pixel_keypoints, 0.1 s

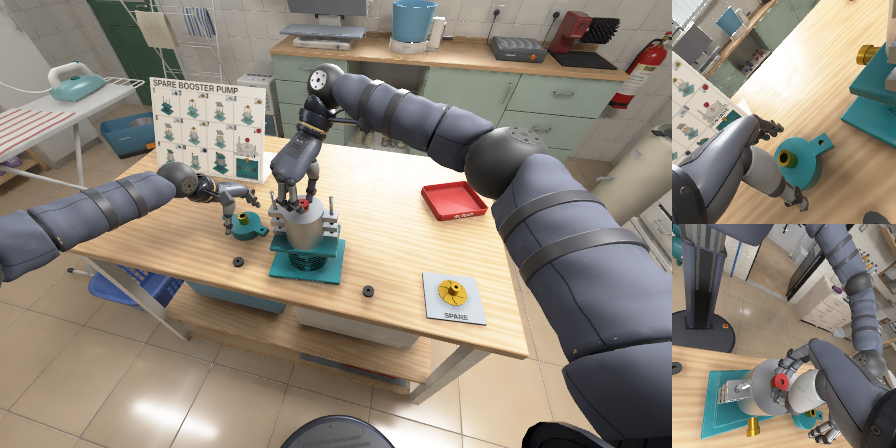R -70 -45 552, 0 67 74, -65 57 -51, 18, tips 16 30 124, 25 62 125, 6 64 125, -10 42 56, -22 42 51. L -260 -21 734, 0 68 74, -45 66 -60, 96, tips 15 12 123, 21 -105 124, 4 -106 125, -13 -106 122, -27 -101 104. Base. Head -6 48. Camera 586, 0 -67 -74

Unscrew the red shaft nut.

R459391501469460495461471505t500499500i500501500m500501500r500500501l501499500 L394437501392508501420468501t500500500i501500500m500500500r500501500l499497498 B500500500
